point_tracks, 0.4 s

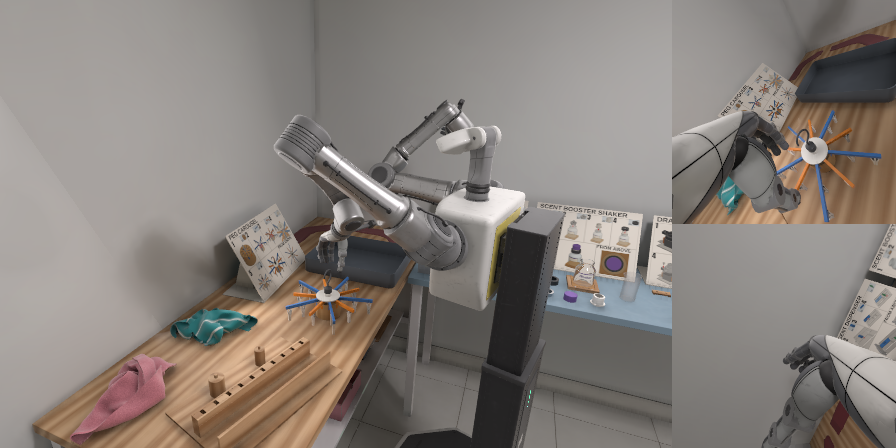R 420 -426 1763, -57 -37 73, 73 19 66, 104, tips 9 -10 133, 25 112 135, 7 113 135, -11 113 131. L -3 130 1401, 0 93 36, 50 32 -81, 59, tips 12 -13 134, 25 -89 135, 6 -89 135, -11 -89 132. Base. Camera 893, 0 -93 -36
0: (458.6, 126.3, 1.675)
1: (427.3, 115.2, 1.722)
2: (444.2, 125.6, 1.804)
3: (0.009, -0.010, 0.133)
4: (0.025, 0.112, 0.135)
5: (0.007, 0.113, 0.135)
6: (-0.011, 0.113, 0.131)
10: (334.3, 228.6, 1.357)
11: (340.2, 267.1, 1.369)
12: (328.4, 257.7, 1.433)
13: (0.012, -0.013, 0.134)
14: (0.025, -0.089, 0.135)
15: (0.006, -0.089, 0.135)
16: (-0.011, -0.089, 0.132)
base: (0.000, 0.000, 0.000)

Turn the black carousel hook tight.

done
